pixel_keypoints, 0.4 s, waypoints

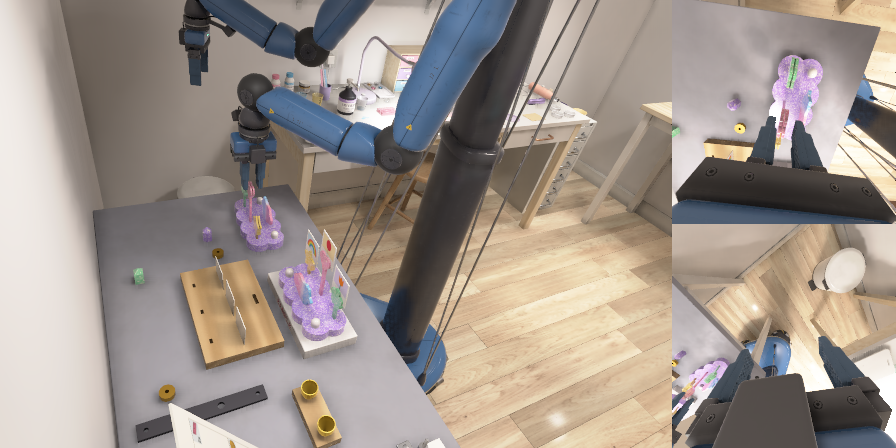R -381 -419 1257, -14 78 61, -5 -62 78, 94. L -200 -99 1071, -15 78 61, 92 -12 38, 24. Base. Camera 742, 14 -78 -61

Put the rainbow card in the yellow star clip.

R362208500 L407371425417441431396444429 B500500500
